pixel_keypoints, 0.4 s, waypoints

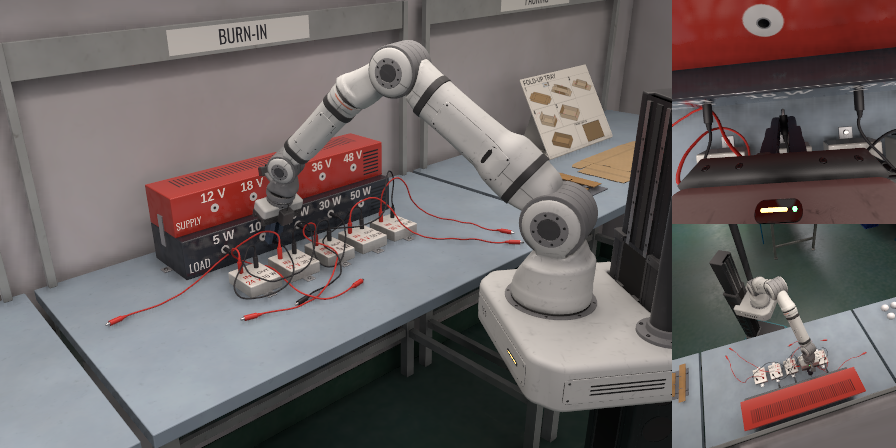R -158 33 1603, -20 75 63, 78 -27 57, 11. Base. Camera 708, -4 -92 -39

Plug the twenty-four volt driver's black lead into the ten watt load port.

R443464501433521502439518499 B500500500
